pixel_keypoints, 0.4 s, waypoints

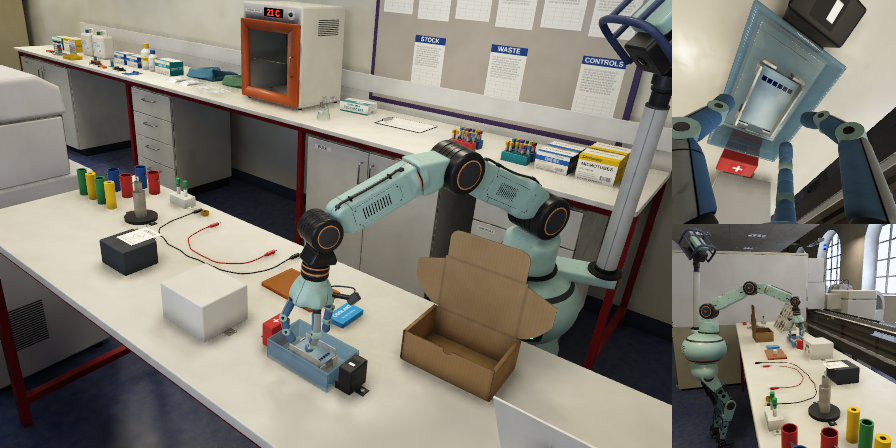R -65 247 1192, -13 93 34, -62 19 -76, 68, tips 0 -68 146, 24 17 148, -24 17 148. Base. Camera 1697, 5 -91 -41

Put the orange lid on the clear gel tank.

R481554536480618532459633534t500504501i500498499m501498499 B500500500
